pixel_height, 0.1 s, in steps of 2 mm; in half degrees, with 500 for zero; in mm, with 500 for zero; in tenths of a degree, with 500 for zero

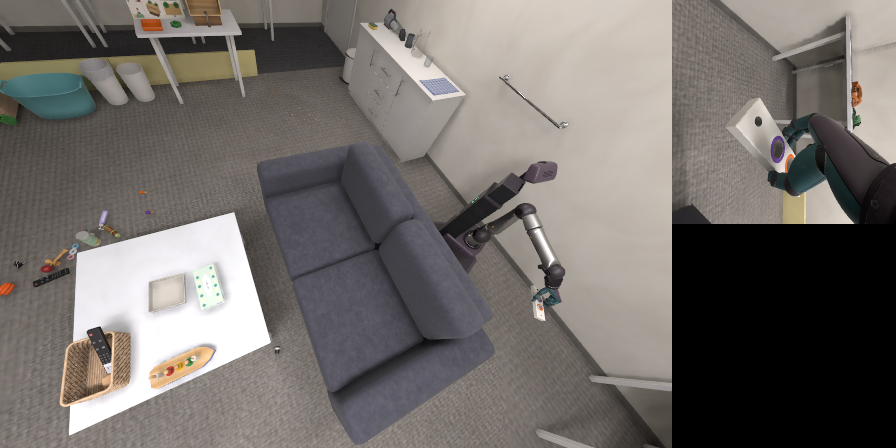R 1378 1161 225, -28 84 -46, 93 11 -35, 46, tips 16 17 124, 23 78 125, 6 77 125, -10 43 56, -22 42 51. Base. Camera 1864, 14 87 48, 99 -16 0

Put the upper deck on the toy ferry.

R538301352500500500485t502535490i499486497m500479492r499500500l501499501 B538479491
